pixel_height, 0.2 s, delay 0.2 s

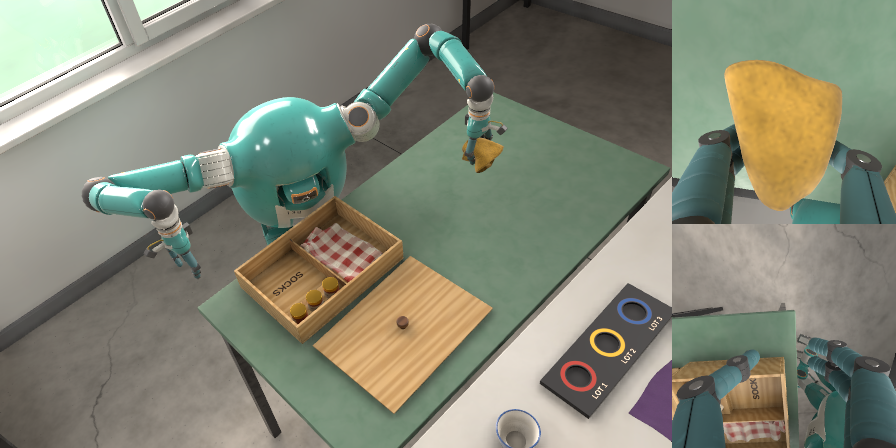R -549 1178 1008, 0 100 0, -67 0 74, 54, tips 0 -36 145, 12 35 146, -12 35 146. L 268 1216 1385, 1 100 0, -61 0 -79, 30, tips 0 28 146, 12 -19 147, -12 -19 147. Base. Camera 1368, -10 72 68, 99 13 0

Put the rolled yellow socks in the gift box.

R188266190500500500501t500501500i500500500m500500500 L461173157499505500498t500499500i500501500m500501500 B500500500
